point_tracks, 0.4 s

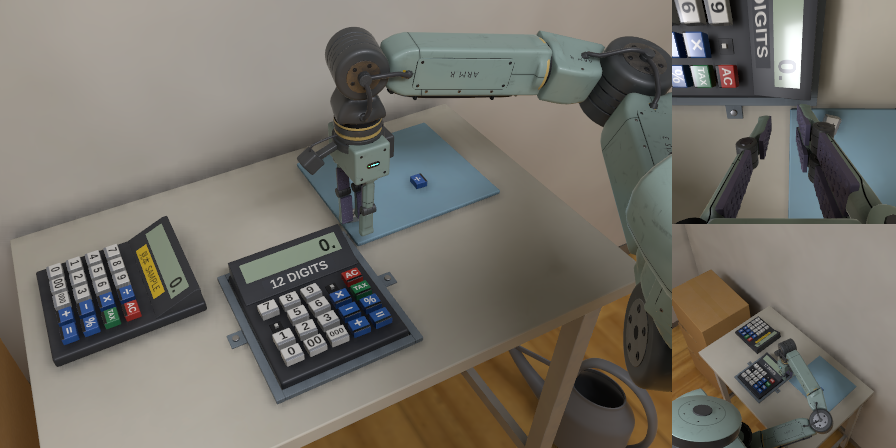R 35 -11 934, 4 75 66, -43 -59 68, 27. Base. Camera 1510, -4 -74 -67
0: (357.4, 147.8, 0.854)
1: (366.2, 224.6, 0.918)
2: (351.6, 206.2, 0.950)
base: (0.000, 0.000, 0.000)

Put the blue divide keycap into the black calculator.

0: (393.5, 114.6, 0.911)
1: (406.8, 183.0, 0.986)
2: (377.7, 178.2, 0.998)
